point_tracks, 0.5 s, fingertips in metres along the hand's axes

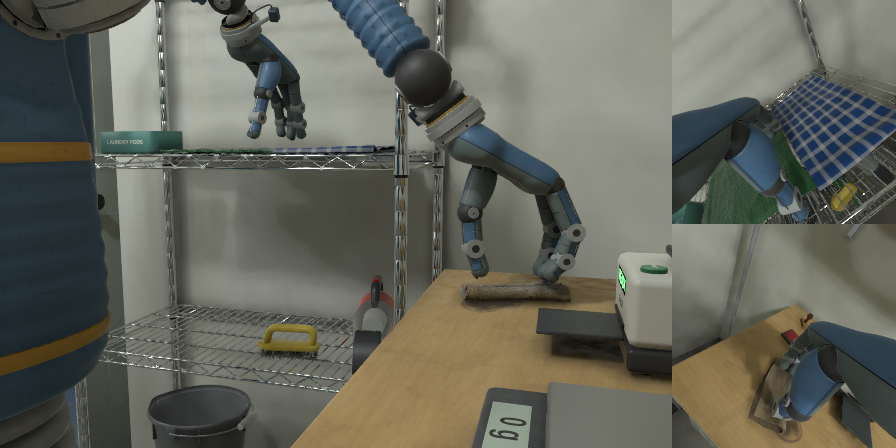R 271 60 972, 0 99 13, 100 1 -6, 68, tips 26 28 198, 37 122 200, 7 122 200, -22 123 194. L -136 -219 1462, 1 99 13, -46 12 -88, 154, tips 26 17 196, 37 -167 199, 7 -168 200, -22 -169 194. Camera 1145, -1 -99 -13
0: (513.7, 183.8, 0.957)
1: (482.0, 261.4, 0.975)
2: (540.2, 262.0, 0.970)
3 thumb: (0.026, 0.028, 0.198)
4 index: (0.037, 0.122, 0.200)
5 middle: (0.007, 0.122, 0.200)
6 ring: (-0.022, 0.123, 0.194)
10: (275.2, 75.5, 1.446)
11: (254.6, 128.1, 1.386)
12: (295.6, 128.9, 1.538)
13 thumb: (0.026, 0.017, 0.196)
14 index: (0.037, -0.167, 0.199)
15 middle: (0.007, -0.168, 0.200)
16 ring: (-0.022, -0.169, 0.194)

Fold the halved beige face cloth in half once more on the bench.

0: (512.4, 199.8, 0.960)
1: (481.3, 277.1, 0.978)
2: (539.2, 277.4, 0.973)
3 thumb: (0.027, 0.027, 0.198)
5 middle: (0.007, 0.122, 0.199)
10: (275.0, 75.3, 1.446)
11: (254.4, 127.9, 1.385)
12: (295.4, 128.8, 1.538)
